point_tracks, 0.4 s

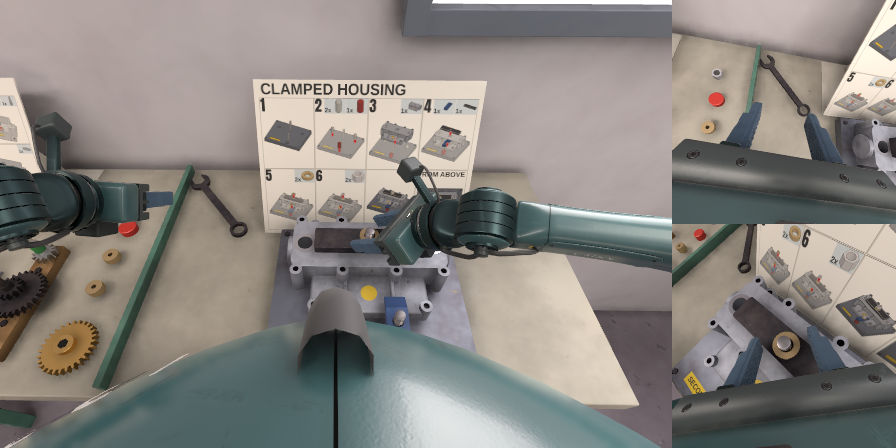R 58 15 554, -56 9 83, 62 -62 48, 58. L -295 -42 508, 7 -12 99, 99 8 -7, 55. Base. Head 0 52. Camera 1419, 0 -62 -79
0: (424.8, 225.7, 0.455)
1: (355.8, 246.8, 0.535)
2: (381.8, 217.6, 0.573)
10: (78.9, 199.6, 0.389)
11: (167.8, 197.6, 0.505)
12: (121.5, 194.1, 0.510)
base: (0.000, 0.000, 0.000)
head: (-0.001, 0.906)

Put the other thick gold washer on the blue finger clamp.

0: (436.5, 194.7, 0.420)
1: (362.0, 218.1, 0.506)
2: (392.5, 191.2, 0.540)
10: (78.7, 199.6, 0.388)
11: (167.8, 197.6, 0.505)
12: (121.5, 194.2, 0.510)
head: (0.000, 0.904)
